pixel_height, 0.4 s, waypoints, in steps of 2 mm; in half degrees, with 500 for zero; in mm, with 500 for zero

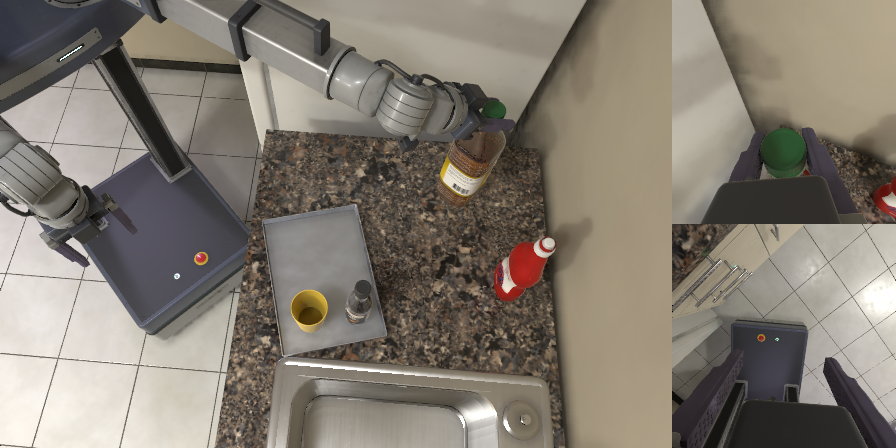R -382 784 302, 0 100 0, -76 0 -65, 80. L 269 681 490, 74 56 36, 43 1 -90, 36. Camera 1882, 0 92 40, 100 0 0

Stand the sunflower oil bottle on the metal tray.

R105243549500500500500 L421160601500546500465
